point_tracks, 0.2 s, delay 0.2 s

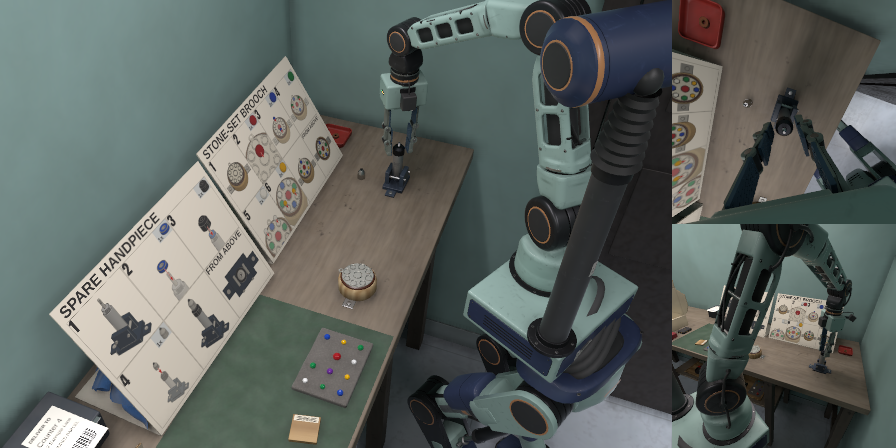R 151 -190 1574, 0 72 69, 98 -14 15, 38. Camera 1914, 0 -73 -69
0: (401.5, 100.8, 1.491)
1: (386.2, 145.0, 1.569)
2: (409.7, 142.0, 1.578)

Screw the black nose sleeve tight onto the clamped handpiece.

0: (401.4, 100.8, 1.492)
1: (394.7, 145.1, 1.570)
2: (401.2, 142.1, 1.578)
